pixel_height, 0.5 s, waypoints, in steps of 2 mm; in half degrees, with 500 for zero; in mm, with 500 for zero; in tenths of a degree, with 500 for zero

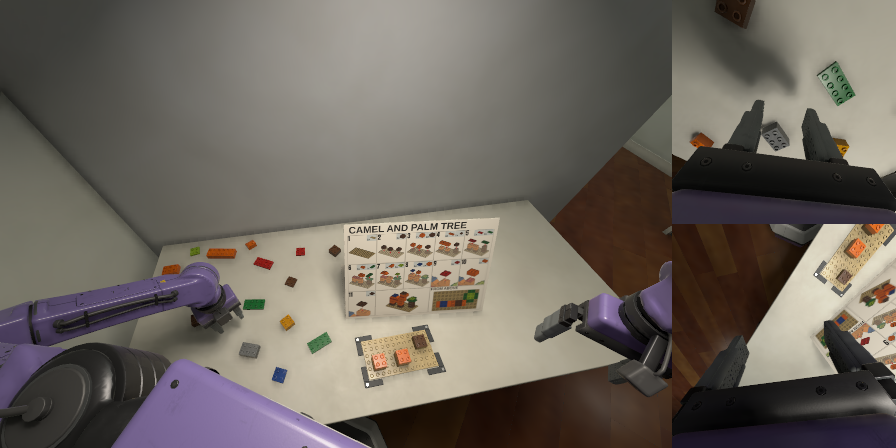R 394 452 115, 0 100 0, -81 0 59, 94. L -292 705 258, 1 100 0, 75 0 66, 49. Base. Camera 1537, 0 76 65, 100 0 0

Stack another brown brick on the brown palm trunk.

R577350543 L193313405501533501500 B500500500
